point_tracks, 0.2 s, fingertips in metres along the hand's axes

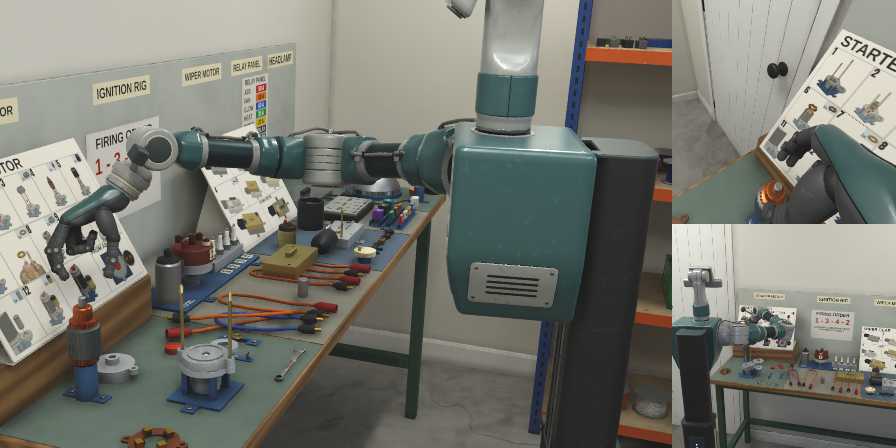R -389 72 1244, 4 100 -6, -98 2 -21, 51, tips 15 14 125, 23 80 126, 6 81 125, -10 40 66, -22 39 59. Base. Camera 656, 4 -96 -28
0: (84.7, 192.8, 1.251)
1: (109.7, 268.5, 1.252)
2: (62.1, 270.1, 1.236)
3 thumb: (0.015, 0.014, 0.125)
4 index: (0.023, 0.080, 0.126)
5 middle: (0.006, 0.081, 0.125)
6 ring: (-0.010, 0.040, 0.066)
7 little: (-0.022, 0.039, 0.059)
base: (0.000, 0.000, 0.000)

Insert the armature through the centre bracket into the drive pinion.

0: (82.0, 200.5, 1.256)
1: (107.0, 275.9, 1.257)
2: (59.3, 277.6, 1.241)
4 index: (0.023, 0.079, 0.126)
5 middle: (0.007, 0.081, 0.125)
7 little: (-0.021, 0.039, 0.059)
